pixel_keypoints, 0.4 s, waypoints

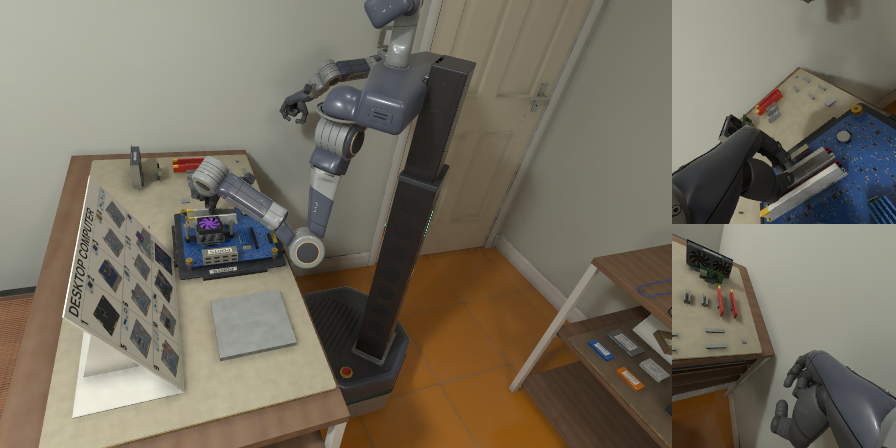R -158 -375 1535, -14 80 58, -90 -34 26, 9, tips 17 30 107, 18 65 108, 7 43 74, -10 41 66, -21 39 59. L -366 -45 1212, -20 73 65, 32 67 -66, 0, tips 15 -40 123, 24 -54 125, 7 -54 125, -10 -42 56, -22 -42 51. Base. Camera 797, 14 -80 -58

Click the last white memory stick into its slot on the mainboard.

R459300500461351499452345501t500500500i500501500m500500500r500500500l500500499 L375428501376481502376474502t509453467i493527485m497526482r500500501l501500501 B500500500
